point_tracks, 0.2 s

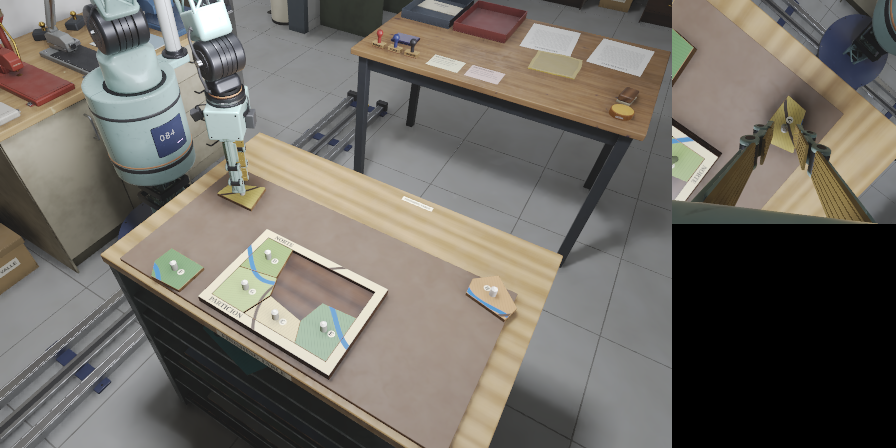R -254 -119 1239, -2 70 72, 4 -72 70, 40. Base. Camera 882, 1 -70 -72
0: (232.3, 140.2, 1.152)
1: (236.5, 185.2, 1.218)
2: (240.6, 170.4, 1.259)
base: (0.000, 0.000, 0.000)

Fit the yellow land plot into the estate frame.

0: (233.1, 146.9, 1.167)
1: (237.6, 190.9, 1.232)
2: (241.6, 176.1, 1.274)
